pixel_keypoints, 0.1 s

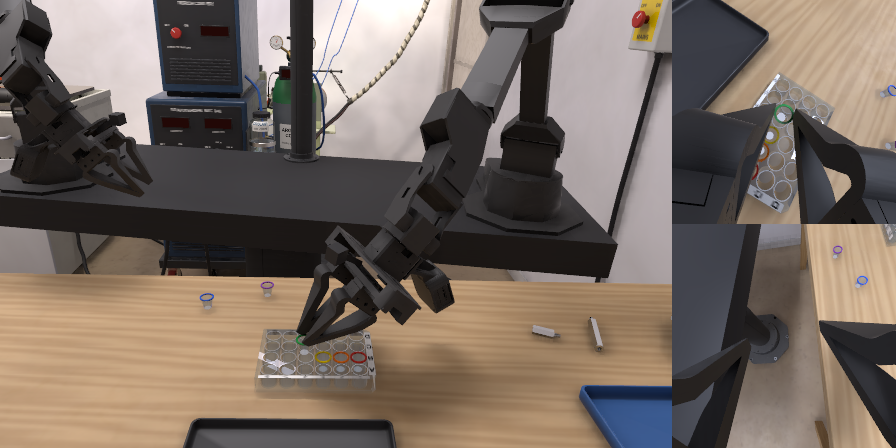R -297 -60 719, 61 70 37, 17 34 -92, 66. L -26 116 512, -65 75 7, -36 -39 85, 18. Camera 364, 3 -92 -40

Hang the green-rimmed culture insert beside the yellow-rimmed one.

R240347500309429500297452500 L549547503471657502482685510
